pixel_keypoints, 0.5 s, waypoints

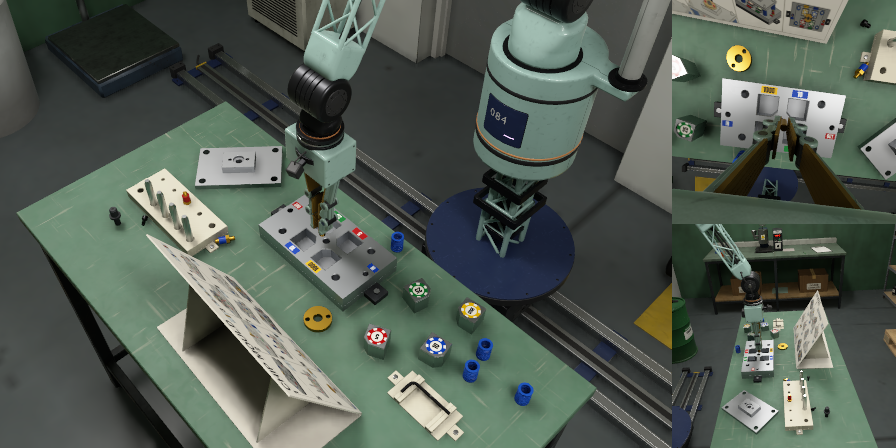R -31 -8 1459, -1 67 75, -67 -56 49, 12. Base. Camera 1198, -1 -66 -75

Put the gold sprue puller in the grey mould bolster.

R488439505492502507486494503 B500500500
